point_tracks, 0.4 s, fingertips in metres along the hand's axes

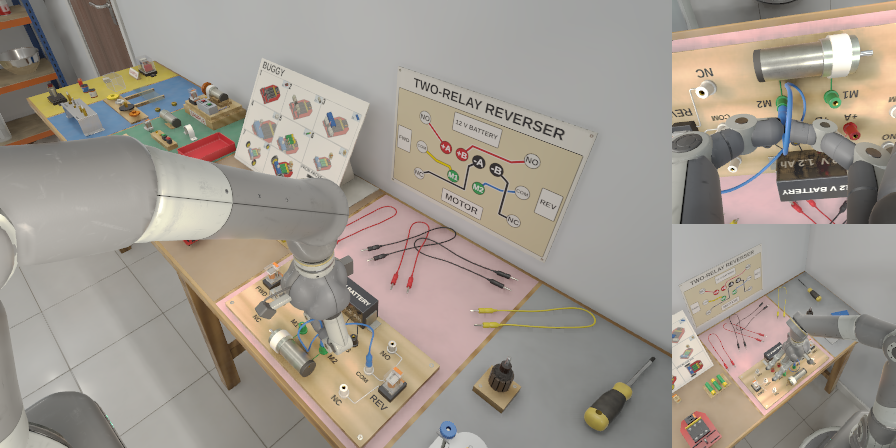R -24 191 753, 4 75 66, -54 -54 64, 0, tips 0 -12 156, 30 121 160, 0 9 159, -30 118 163. Base. Camera 1553, -3 -75 -66
0: (316.4, 287.4, 0.673)
1: (324.1, 336.0, 0.746)
2: (318.1, 328.0, 0.759)
3 thumb: (0.000, -0.012, 0.156)
4 index: (0.030, 0.121, 0.160)
5 middle: (0.000, 0.009, 0.159)
6 ring: (-0.030, 0.118, 0.163)
base: (0.000, 0.000, 0.000)

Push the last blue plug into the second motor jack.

0: (316.7, 288.5, 0.675)
1: (323.9, 337.0, 0.748)
2: (318.0, 329.0, 0.761)
3 thumb: (0.000, -0.008, 0.156)
4 index: (0.030, 0.120, 0.161)
5 middle: (0.000, 0.001, 0.156)
6 ring: (-0.030, 0.120, 0.161)
